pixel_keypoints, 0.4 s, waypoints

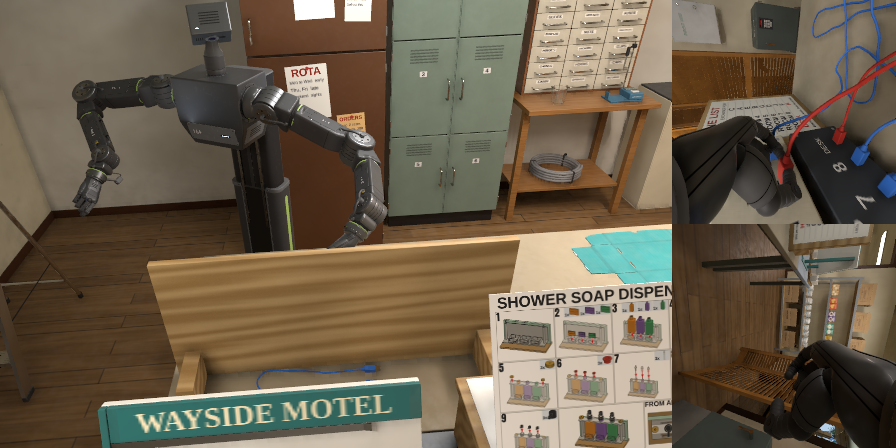R -835 -36 1645, -64 76 13, 41 49 -77, 15, tips 14 20 91, 14 59 92, 5 37 63, -8 33 55, -18 33 50. L 6 142 1299, 7 97 -23, 100 -6 3, 5, tips 15 -26 90, 16 -49 92, 6 -38 52, -8 -36 46, -18 -35 42. Base. Camera 1019, -4 -84 -54

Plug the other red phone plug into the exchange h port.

R266440500245478500245486500t500500500m499500500r500500500l500500500 L499513490504582495497582496t501490494i502510494m500500500r499500500l501501501 B500500500
